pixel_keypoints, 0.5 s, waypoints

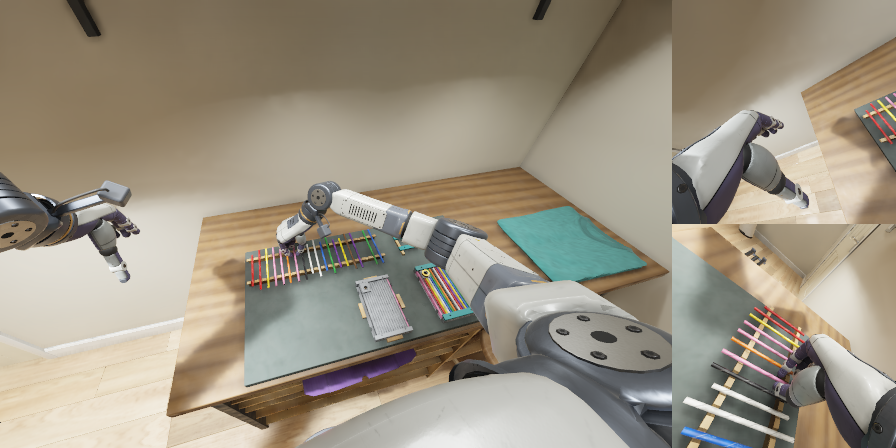R -128 88 739, 0 71 71, -98 13 -13, 1, tips 15 35 125, 16 58 125, 6 44 74, -9 40 65, -21 39 59. L -391 51 456, 0 70 71, 42 65 -64, 96, tips 15 12 123, 21 -106 124, 4 -106 125, -13 -107 122, -28 -104 102. Base. Camera 1430, 0 -70 -71

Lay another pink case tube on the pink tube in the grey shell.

R452502503460542502456544504t500506500i500496501m500500499r500500500l500500500 L244466500 B500500500
